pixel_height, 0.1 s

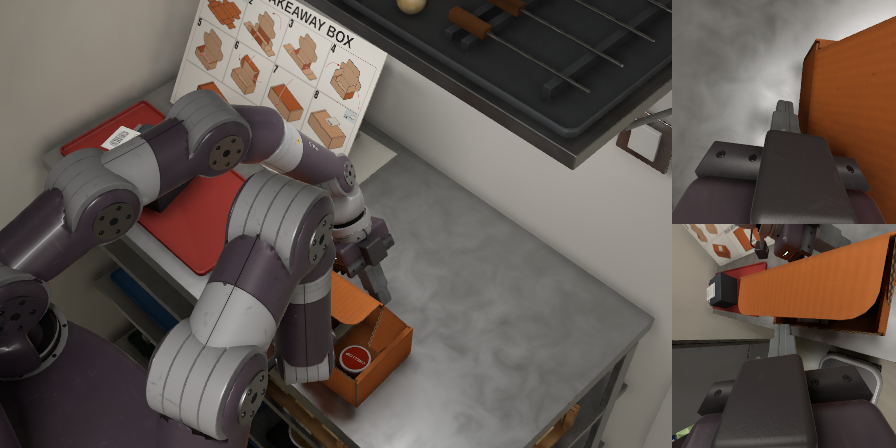R -65 1144 841, -11 65 75, 80 51 -32, 0. L 66 1261 961, 35 88 -32, -72 4 -69, 0. Base. Camera 1311, 0 75 66, 100 0 0

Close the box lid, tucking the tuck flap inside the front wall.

R291312168 L380294050502500499504 B500500500
